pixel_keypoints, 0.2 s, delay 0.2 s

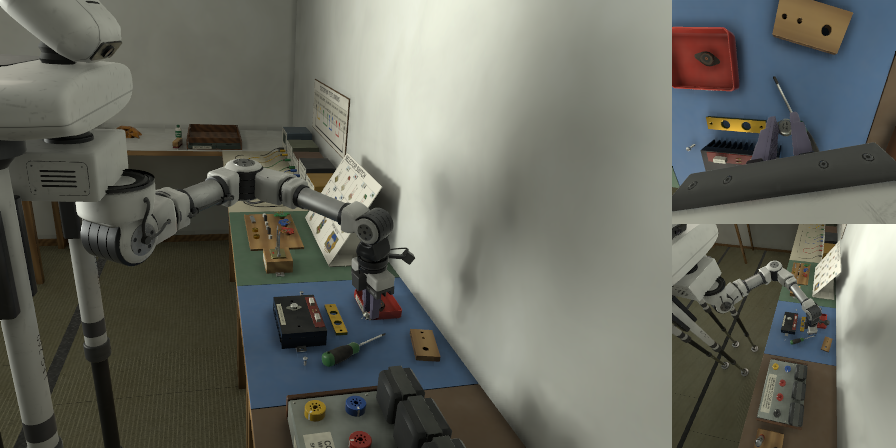R 82 202 1174, 0 88 47, 47 41 -78, 18. Base. Camera 709, 7 -93 -37

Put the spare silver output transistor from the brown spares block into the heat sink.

R497545542505617504503621512
